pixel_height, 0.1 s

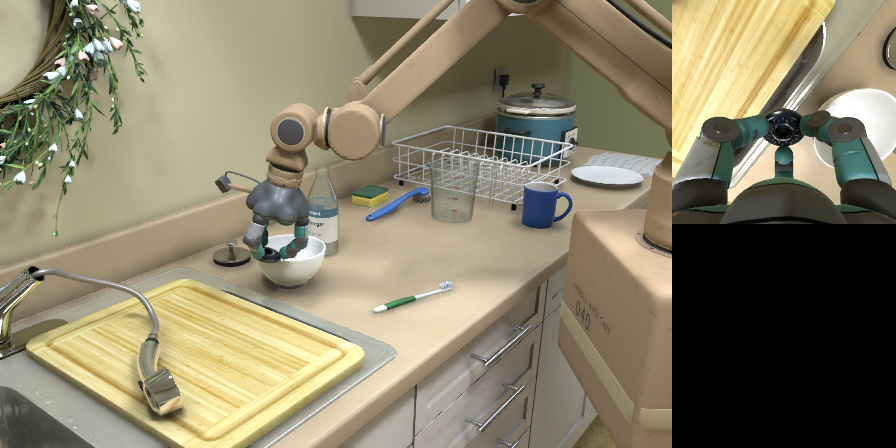R -117 441 1110, -24 97 4, 52 9 85, 38, tips 0 -29 118, 26 15 118, -26 15 118. Camera 565, 0 34 94, 100 0 0

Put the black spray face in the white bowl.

R274232129501514513485t500502499i494496497m505497497
